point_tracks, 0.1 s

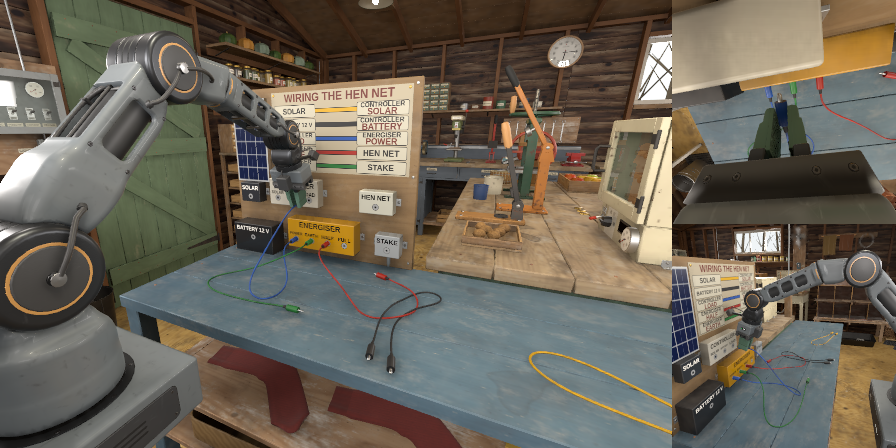R -106 -64 891, 15 83 54, 90 11 -42, 12. Base. Camera 375, -1 -96 -28
0: (286.8, 159.8, 0.826)
1: (292.1, 199.5, 0.898)
2: (302.0, 200.4, 0.884)
base: (0.000, 0.000, 0.000)

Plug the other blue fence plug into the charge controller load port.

0: (291.1, 158.6, 0.836)
1: (297.9, 198.1, 0.906)
2: (303.9, 198.6, 0.897)
